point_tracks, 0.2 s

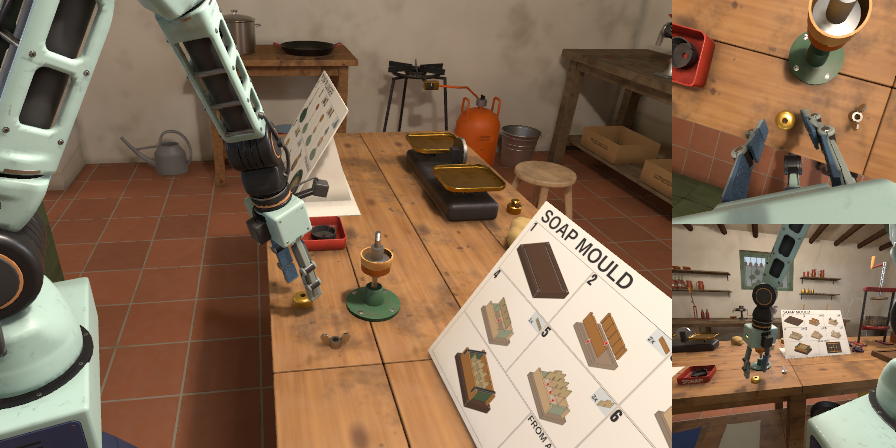R -63 100 919, 20 77 61, 63 38 -68, 60. Camera 577, 3 -88 -47
0: (282.0, 228.2, 0.846)
1: (287.2, 269.1, 0.946)
2: (313.1, 289.1, 0.892)

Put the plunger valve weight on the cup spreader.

0: (282.2, 234.0, 0.851)
1: (287.3, 274.0, 0.952)
2: (313.0, 294.2, 0.897)
